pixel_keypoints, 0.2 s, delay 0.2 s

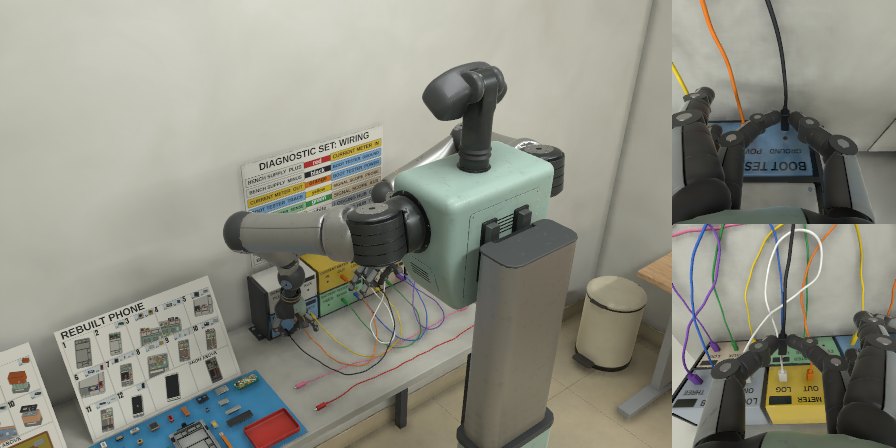R 125 175 1953, -7 78 63, -82 32 -48, 7, tips 0 -14 145, 23 80 144, 0 10 147, -23 80 144. L -141 319 1939, -8 75 65, -88 25 -40, 6, tips 0 14 145, 23 -80 144, 0 -10 147, -23 -80 144. Base. Camera 1299, -3 -86 -50

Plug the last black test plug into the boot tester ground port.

R545540500543584499538586501t500506498i500500500m500491496r500501500 L451614504447656504453653502t500486494i500501500m500521490r500501500 B500500500
